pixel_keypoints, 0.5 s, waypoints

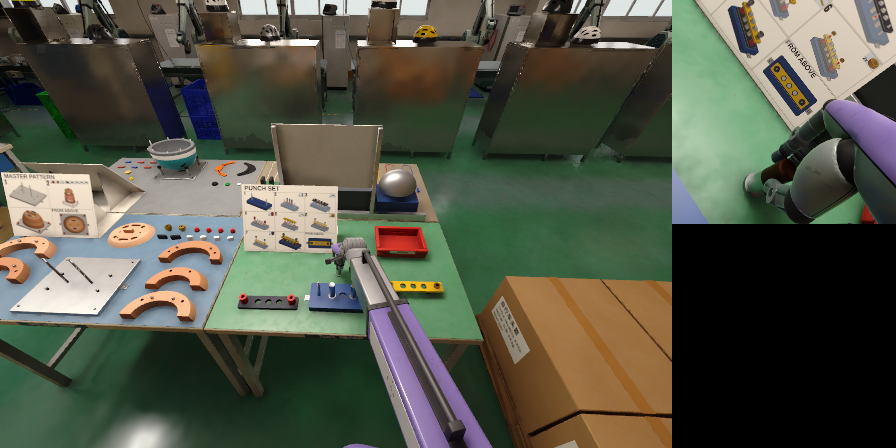R 9 163 1073, 0 75 66, -32 -62 71, 17, tips 15 31 122, 21 63 123, 4 64 123, -13 58 120, -28 60 107. Base. Camera 894, 0 -75 -66

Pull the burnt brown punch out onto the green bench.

R501527500504567493499551507t500490500i500511500m500510500r500516500l501513500 B500500500
